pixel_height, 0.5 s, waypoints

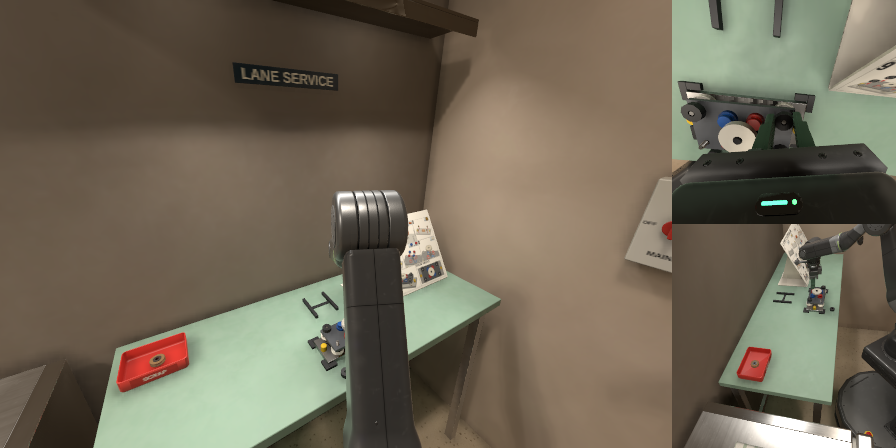R 79 547 671, 0 100 0, 74 0 68, 25. Base. Camera 606, 0 35 94, 100 0 0

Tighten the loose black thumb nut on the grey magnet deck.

R360311058500636501475
